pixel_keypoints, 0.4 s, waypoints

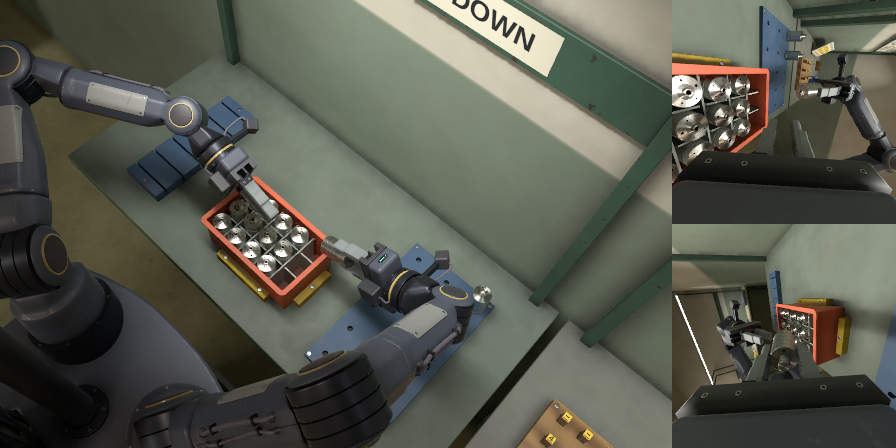R 16 54 1066, -67 -37 65, 27 69 67, 35. L -121 -20 1110, 65 76 6, 31 -20 -93, 21. Base. Camera 1138, 3 -49 -87

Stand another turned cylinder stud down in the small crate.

R527569536475504517476513498 L388398525433454495432469495 B500500500
